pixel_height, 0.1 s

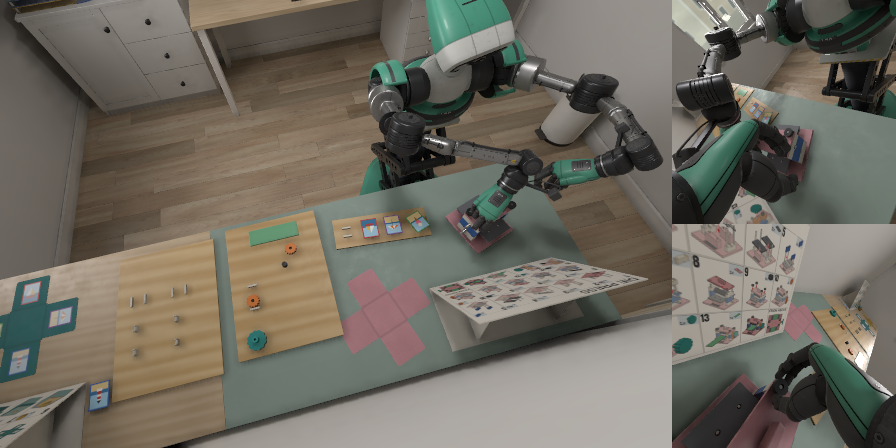R 418 899 426, 1 100 1, -71 1 -71, 18, tips 14 29 124, 24 62 125, 6 61 125, -10 42 56, -22 41 51. L 601 824 513, 0 100 1, 97 0 -26, 34, tips 15 -22 124, 23 -71 126, 7 -71 125, -10 -40 66, -22 -39 59. Base. Camera 1021, -3 90 43, 100 4 0

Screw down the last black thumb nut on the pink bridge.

R482222122499544501486t502503500i500499500m500499500r500501500l501500500 L549184197500500500500t500500500i500500500m499499500l500500500 B500500500
